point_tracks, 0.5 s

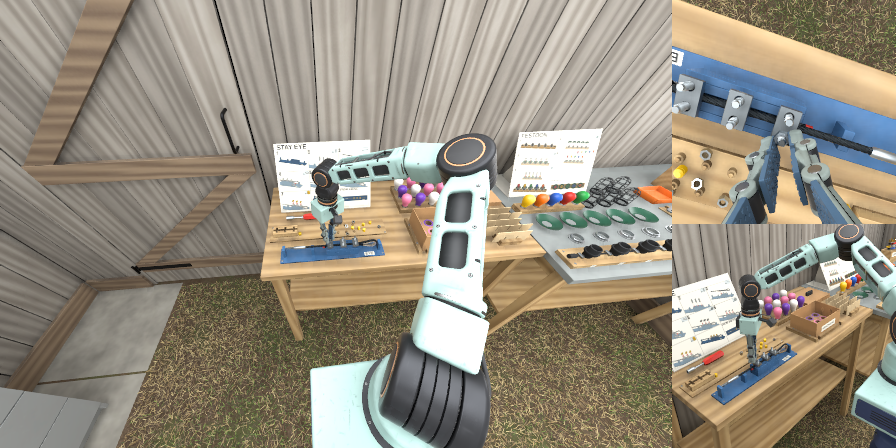R -27 47 843, 0 68 73, -78 46 -43, 13. Base. Camera 724, 0 -69 -73
0: (327.0, 212.7, 0.755)
1: (331.1, 233.4, 0.850)
2: (324.3, 237.7, 0.836)
base: (0.000, 0.000, 0.000)

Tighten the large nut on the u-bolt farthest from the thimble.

0: (329.6, 212.4, 0.756)
1: (333.5, 236.3, 0.840)
2: (326.5, 234.1, 0.848)
